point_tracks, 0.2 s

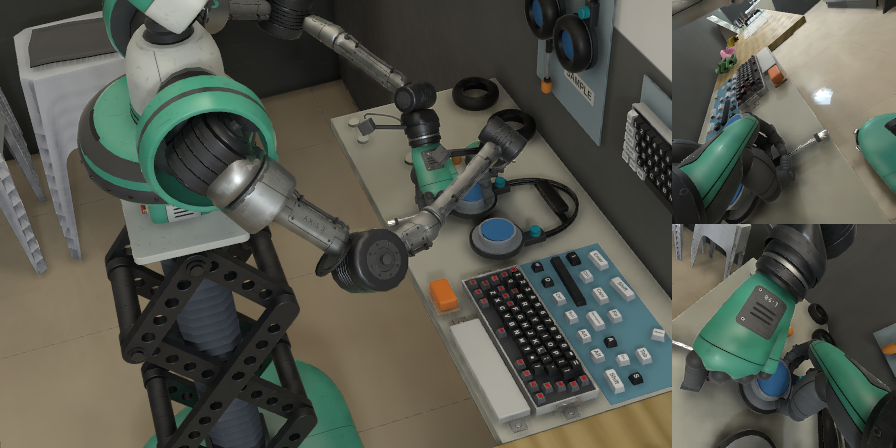R 266 -62 1867, 11 74 67, -13 -66 74, 42, tips 6 22 123, 21 83 125, 6 75 125, -9 40 64, -21 39 57. L 169 -14 1871, 4 75 66, -32 -62 72, 0, tips 20 -38 106, 20 -53 108, 7 -45 62, -10 -43 56, -22 -42 51. Base. Camera 1249, -9 -74 -66
0: (478.3, 138.2, 1.787)
1: (483.0, 200.4, 1.844)
2: (475.0, 179.1, 1.890)
3: (0.006, 0.022, 0.123)
4: (0.021, 0.083, 0.125)
5: (0.006, 0.075, 0.125)
6: (-0.009, 0.040, 0.064)
7: (-0.021, 0.039, 0.057)
10: (427.9, 164.3, 1.792)
11: (424.3, 212.1, 1.878)
12: (428.5, 218.7, 1.863)
13: (0.020, -0.038, 0.106)
14: (0.020, -0.053, 0.108)
15: (0.007, -0.045, 0.062)
16: (-0.010, -0.043, 0.056)
17: (-0.022, -0.042, 0.051)
base: (0.000, 0.000, 0.000)

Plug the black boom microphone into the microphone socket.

0: (474.6, 141.6, 1.790)
1: (477.5, 201.3, 1.852)
2: (471.3, 185.6, 1.887)
3: (0.016, 0.042, 0.119)
4: (0.023, 0.067, 0.124)
5: (0.006, 0.064, 0.122)
6: (-0.009, 0.040, 0.061)
7: (-0.020, 0.040, 0.056)
10: (433.7, 161.0, 1.796)
11: (430.4, 208.8, 1.882)
12: (434.7, 215.3, 1.868)
13: (0.018, -0.046, 0.102)
14: (0.021, -0.043, 0.102)
15: (0.007, -0.045, 0.063)
16: (-0.010, -0.044, 0.056)
17: (-0.021, -0.042, 0.051)
